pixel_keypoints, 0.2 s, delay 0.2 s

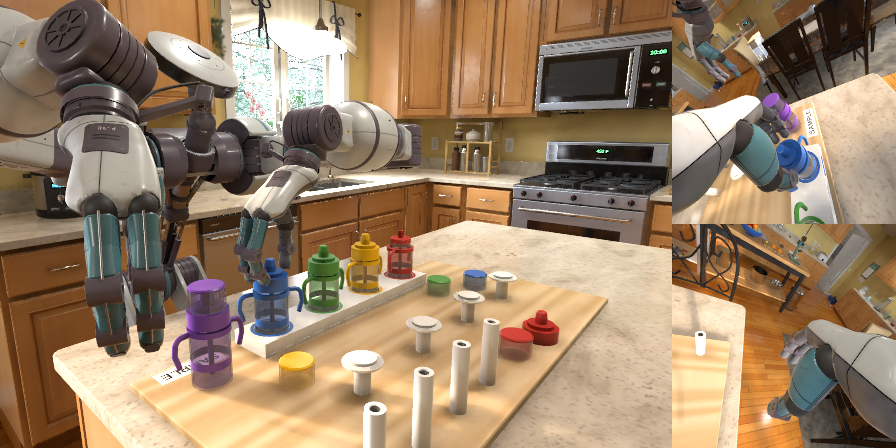R -174 72 396, 1 98 21, 33 19 -92, 80, tips 21 8 154, 34 109 155, 9 108 155. L -109 70 755, 0 98 22, 43 -20 88, 61, tips 21 -17 153, 34 -98 154, 9 -98 154. Base. Camera 373, 0 -98 -21

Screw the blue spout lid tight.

R288418499306592504297657493t500500500m500500500 L431455502433551501435570499t500499500i500501500m500500500 B500500500
